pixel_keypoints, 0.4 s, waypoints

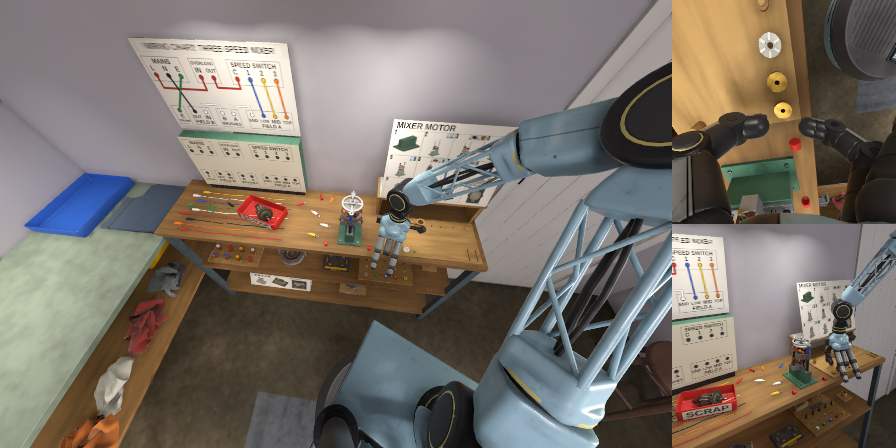R 206 79 887, 0 59 81, -34 76 -55, 31, tips 0 -28 158, 30 125 157, 0 26 160, -30 118 162. Camera 807, 0 -58 -81

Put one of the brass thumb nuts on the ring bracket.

R555511537551527536547545530t500500499i500500500m500500500r500506495
